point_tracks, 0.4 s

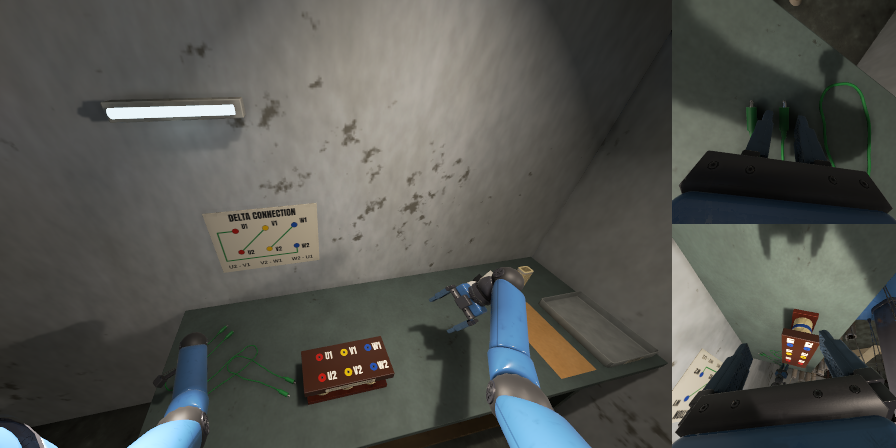R 352 297 789, -57 62 53, 34 77 -53, 94. L -503 575 822, -28 89 36, -58 -46 67, 32. Base. Camera 960, 0 -83 -56
0: (473.8, 296.4, 0.725)
1: (432.1, 296.7, 0.820)
2: (452.1, 330.4, 0.759)
10: (190.8, 366.6, 0.779)
11: (187.6, 383.1, 0.840)
12: (190.1, 397.1, 0.805)
base: (0.000, 0.000, 0.000)

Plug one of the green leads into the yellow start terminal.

0: (473.7, 296.3, 0.725)
1: (432.0, 296.7, 0.820)
2: (452.0, 330.4, 0.759)
10: (191.9, 367.9, 0.784)
11: (188.6, 384.3, 0.845)
12: (191.1, 398.0, 0.811)
